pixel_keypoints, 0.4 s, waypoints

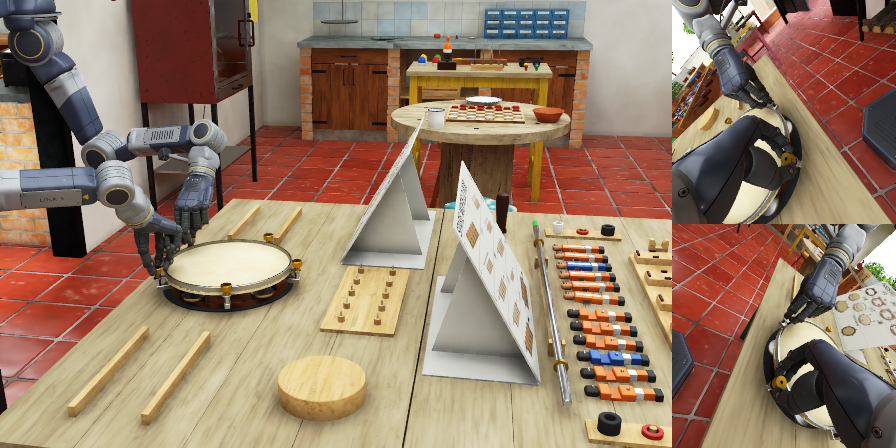R -368 87 1532, 1 95 33, 41 -30 86, 14, tips 15 33 124, 24 61 125, 6 62 125, -9 41 57, -21 41 52. L -332 29 1698, 1 95 33, 20 -32 92, 14, tips 17 -32 124, 24 -60 125, 6 -61 125, -10 -41 57, -22 -41 52. Base. Camera 654, -1 -94 -33

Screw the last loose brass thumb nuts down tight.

R317479500317562508327560493t502519493i498490496m500492497r499502499l500500500 L350442499358516493350518505t498480493i498508497m500509496r500498499l500499499 B500500500
